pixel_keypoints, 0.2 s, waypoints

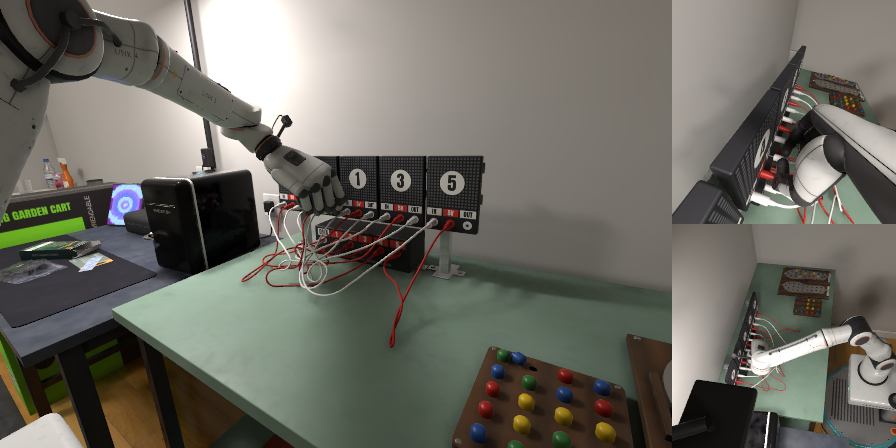R -22 -24 795, 28 77 57, 79 15 -60, 0, tips 25 53 155, 26 78 157, 9 64 91, -14 60 81, -31 59 73. Base. Camera 1097, -6 -96 -28

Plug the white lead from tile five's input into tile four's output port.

R475421500t500505498i501496498m500500500r500500501l500500501 B500500500
